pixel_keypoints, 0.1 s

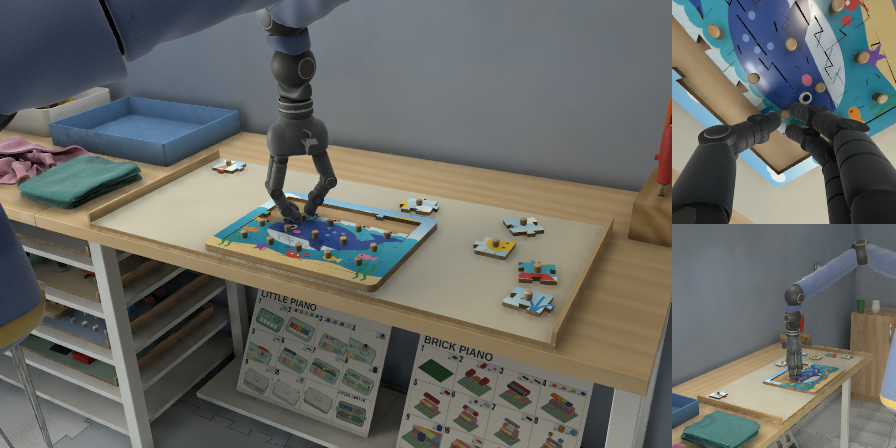R -63 -31 1294, 3 90 43, -95 17 -28, 7, tips 0 -15 176, 15 16 178, -15 13 178. Camera 570, -4 -90 -43

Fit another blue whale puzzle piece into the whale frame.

R467364488476456487464458489t500498500i500502500m500503500
